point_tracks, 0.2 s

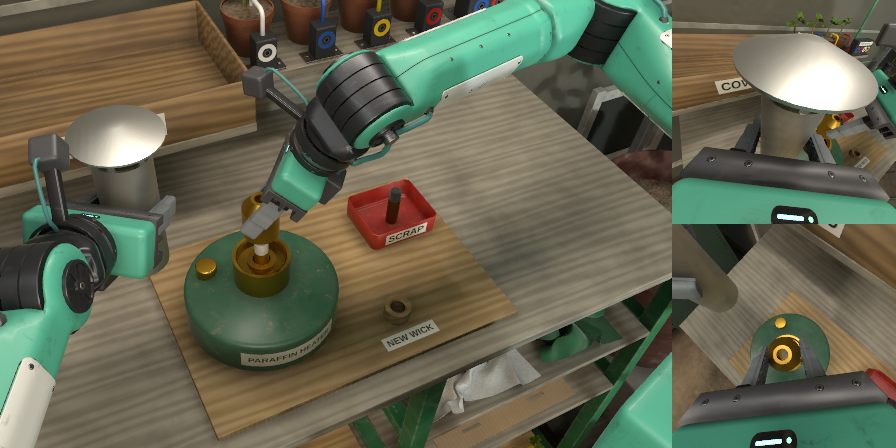R -89 -14 797, -55 50 67, 20 -70 69, 43. L -207 -21 709, 11 -34 93, 99 15 -6, 57. Camera 763, 6 -69 -72
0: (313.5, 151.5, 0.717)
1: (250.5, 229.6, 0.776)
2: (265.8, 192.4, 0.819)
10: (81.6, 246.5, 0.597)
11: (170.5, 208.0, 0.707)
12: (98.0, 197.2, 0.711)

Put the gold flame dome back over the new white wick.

0: (313.9, 161.8, 0.725)
1: (252.8, 235.2, 0.787)
2: (265.5, 203.8, 0.824)
10: (82.0, 246.1, 0.597)
11: (166.1, 206.9, 0.707)
12: (103.0, 197.5, 0.711)
